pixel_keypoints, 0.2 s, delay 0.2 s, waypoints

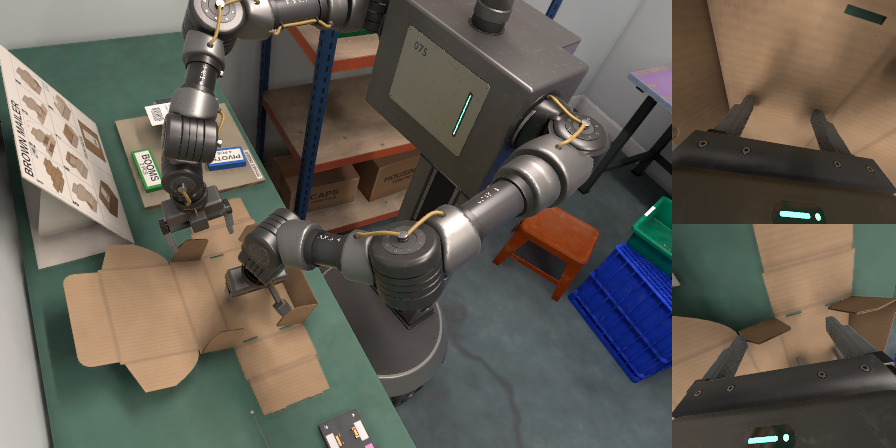R -282 27 1089, -4 59 80, 90 -33 28, 110. L -184 140 1104, -28 38 88, -89 24 -39, 80. Camera 973, 16 -63 -76

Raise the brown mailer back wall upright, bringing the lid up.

R371456507352524509408494505 L422578513390614511437592513
